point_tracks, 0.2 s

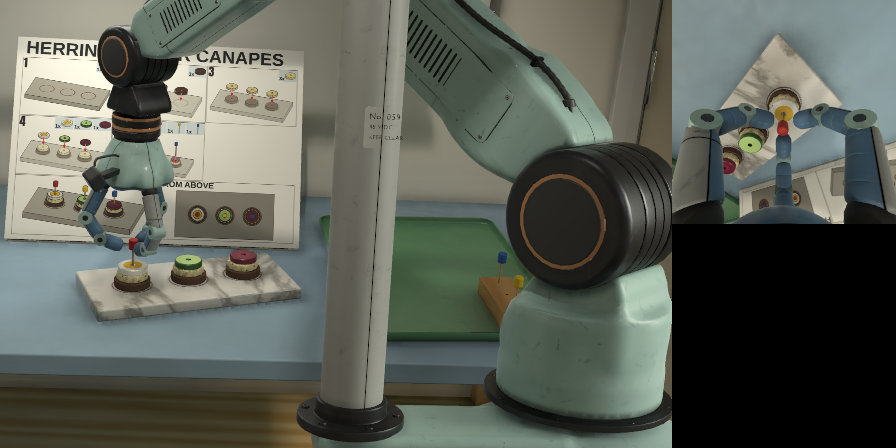R -259 34 1428, -8 95 31, -60 -29 74, 23, tips 0 -20 132, 17 10 132, -17 9 132. Base. Camera 604, 7 -94 -34
0: (134.4, 158.4, 1.391)
1: (139.8, 254.7, 1.412)
2: (123.9, 244.2, 1.444)
3: (0.000, -0.020, 0.132)
4: (0.017, 0.010, 0.132)
5: (-0.017, 0.009, 0.132)
base: (0.000, 0.000, 0.000)

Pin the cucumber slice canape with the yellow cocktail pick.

0: (134.5, 155.4, 1.390)
1: (140.1, 251.9, 1.410)
2: (123.7, 241.1, 1.443)
3: (0.000, -0.021, 0.132)
4: (0.018, 0.010, 0.132)
5: (-0.017, 0.010, 0.133)
